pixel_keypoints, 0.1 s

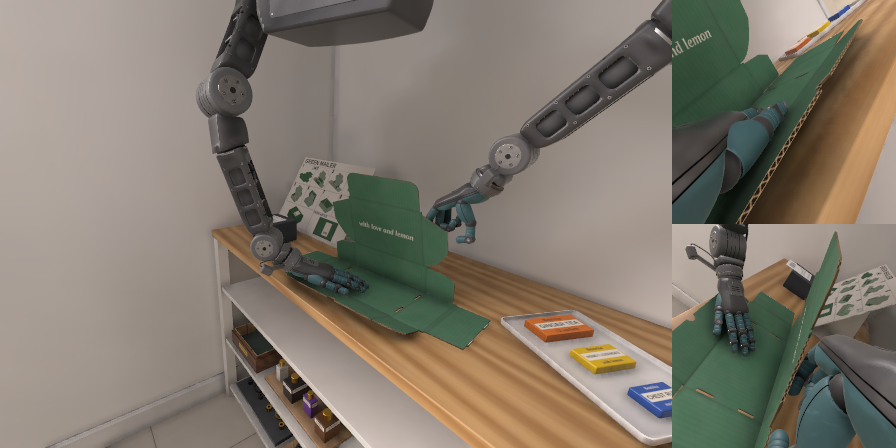R 247 39 728, -2 97 26, -65 -21 73, 24, tips 17 20 106, 16 73 108, 6 44 75, -10 40 66. L -20 207 856, 25 92 29, -97 24 7, 29, tips 56 -104 74, 27 -143 97, 4 -154 101, -18 -144 98. Base. Camera 1185, 3 -96 -29

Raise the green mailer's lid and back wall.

R609458497614543500593534498t501501499i500501500m500500500r500500500 L481560504483623503497620505t499500500i499505506m500515514r500503504 B500500500
